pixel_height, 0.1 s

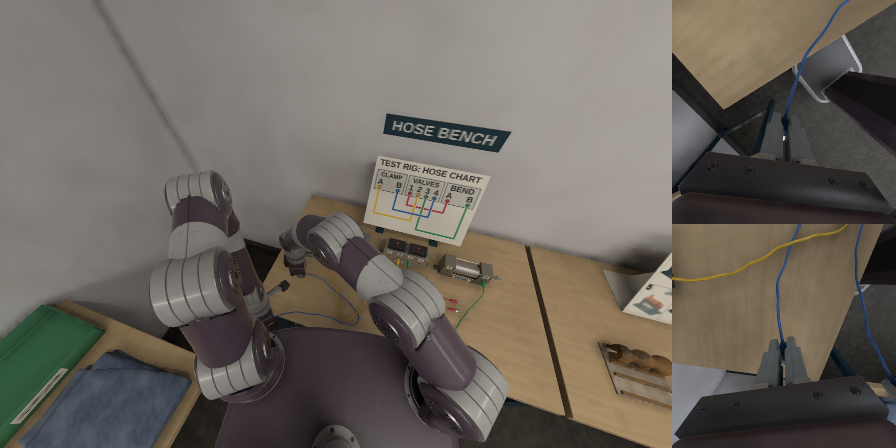R -129 772 380, -1 100 0, 5 0 -100, 10. L -218 773 215, 1 100 0, 51 -1 -86, 10. Base. Camera 903, 0 78 62, 100 0 0

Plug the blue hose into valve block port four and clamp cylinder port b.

R300272131500500500490 L269318130500500500491 B500500500
